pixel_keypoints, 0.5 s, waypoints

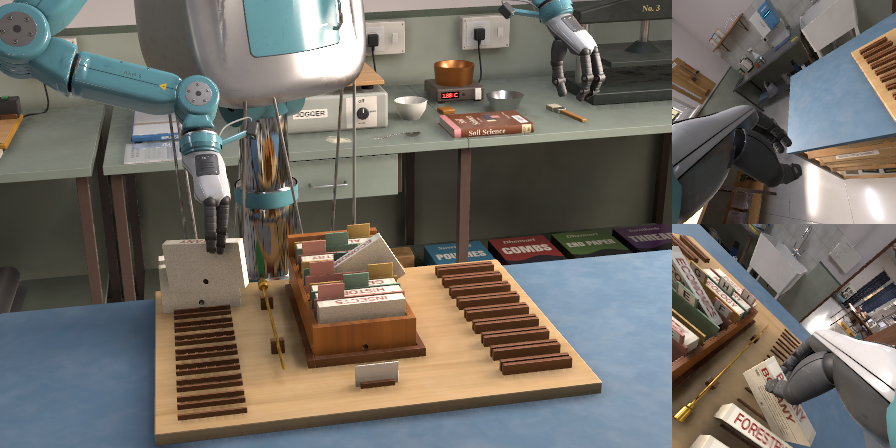R -178 28 1465, 3 93 35, 17 35 -92, 11, tips 22 33 124, 16 61 125, 3 57 124. L 433 -243 1757, 3 94 35, -63 -26 73, 29, tips 15 -25 124, 21 -69 125, 4 -69 125. Base. Camera 690, -3 -93 -36

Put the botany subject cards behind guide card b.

R432334498433444494435451501t495536483i504477490m501491496 L738203500t500500500i500500500m500500500 B500500500
